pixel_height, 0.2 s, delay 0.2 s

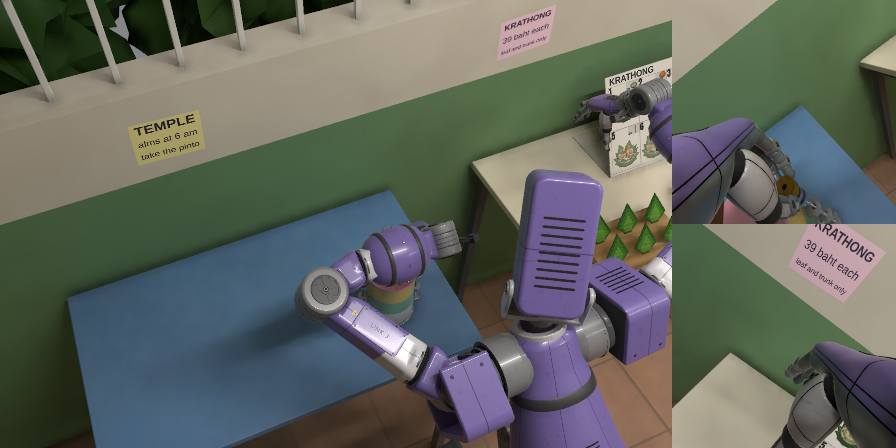R 623 1207 1236, 0 100 0, -40 0 92, 96, tips 15 -12 123, 21 106 124, 4 106 125, -13 107 122. L 172 1317 939, 0 100 0, 36 0 -93, 18, tips 15 -29 124, 24 -62 125, 6 -63 125, -10 -40 60. Base. Camera 1502, -2 79 62, 100 2 0

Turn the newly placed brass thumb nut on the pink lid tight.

R591131295t500500500i500500500r500500500 L419254185500595499485t500489497i499506498m501505498r500499497 B500500500
